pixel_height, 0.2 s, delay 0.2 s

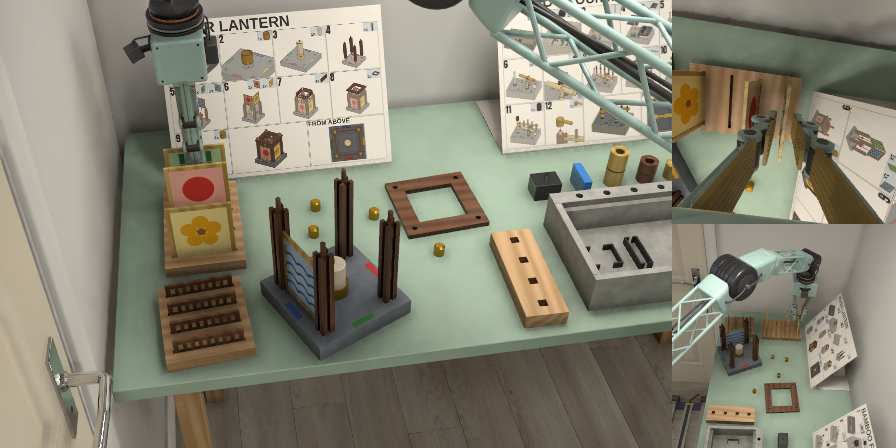R -260 890 1225, 0 100 0, -16 0 99, 24. Base. Camera 1019, -1 66 75, 100 1 0

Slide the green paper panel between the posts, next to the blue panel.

R193145129500500500476 B500500500
